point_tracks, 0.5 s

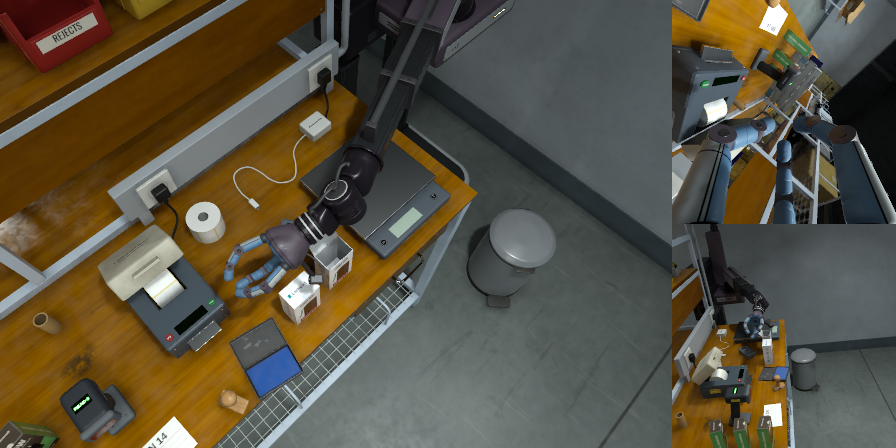R -180 109 904, -79 61 -2, -12 -18 -98, 25, tips 0 -20 147, 18 10 147, -18 10 147. Camera 1090, 1 -46 -89
0: (289.1, 242.2, 0.907)
1: (241.5, 282.9, 0.926)
2: (234.0, 281.3, 0.883)
3: (0.000, -0.020, 0.147)
4: (0.018, 0.010, 0.147)
5: (-0.018, 0.010, 0.147)

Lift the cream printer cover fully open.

0: (231.5, 238.7, 0.909)
1: (182.0, 271.4, 0.936)
2: (168.6, 263.2, 0.897)
